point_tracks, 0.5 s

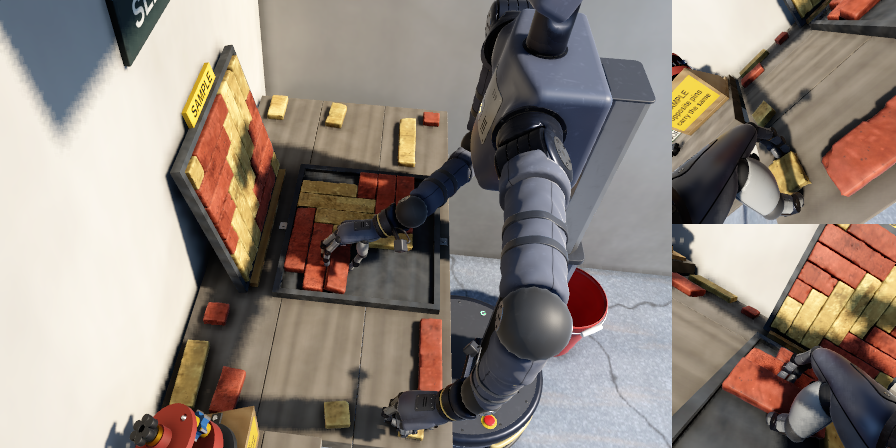R 9 94 1450, -33 73 60, -94 -29 -17, 44, tips 15 17 124, 23 76 125, 6 76 125, -10 43 56, -22 41 51. L 155 397 1206, 0 67 75, 98 15 -14, 56, tips 15 -11 124, 24 -82 125, 7 -83 125, -10 -40 66, -21 -39 60. Base. Camera 1176, 2 -66 -75
0: (355.9, 225.6, 1.379)
1: (350.8, 265.3, 1.456)
2: (326.1, 258.0, 1.445)
3: (0.015, 0.017, 0.124)
4: (0.023, 0.076, 0.125)
5: (0.006, 0.076, 0.125)
6: (-0.010, 0.043, 0.056)
7: (-0.022, 0.041, 0.051)
10: (417.7, 393.0, 1.116)
11: (430.7, 423.7, 1.201)
12: (392.8, 416.3, 1.211)
13: (0.015, -0.011, 0.124)
14: (0.024, -0.082, 0.125)
15: (0.007, -0.083, 0.125)
16: (-0.010, -0.040, 0.066)
17: (-0.021, -0.039, 0.060)
base: (0.000, 0.000, 0.000)

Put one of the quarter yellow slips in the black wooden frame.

0: (355.9, 221.8, 1.368)
1: (352.4, 262.4, 1.446)
2: (324.3, 254.1, 1.434)
3: (0.014, 0.013, 0.125)
4: (0.023, 0.081, 0.125)
5: (0.006, 0.081, 0.125)
6: (-0.010, 0.043, 0.055)
7: (-0.021, 0.041, 0.051)
10: (417.7, 392.9, 1.116)
11: (424.3, 422.4, 1.202)
12: (399.0, 417.5, 1.209)
13: (0.017, -0.037, 0.120)
14: (0.022, -0.068, 0.124)
15: (0.006, -0.069, 0.123)
16: (-0.010, -0.040, 0.063)
17: (-0.021, -0.039, 0.058)
